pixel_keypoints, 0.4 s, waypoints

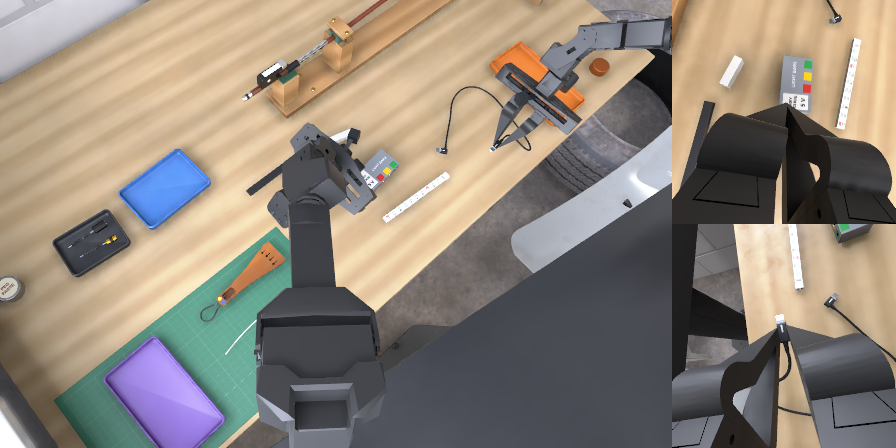R 285 -145 905, -47 66 59, -70 -68 20, 8. L 27 -92 865, 33 -8 94, 64 75 -16, 0. Camera 841, 9 -36 -93

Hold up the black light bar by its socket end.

R712288500667379501659367500 L488410500523430497504396503
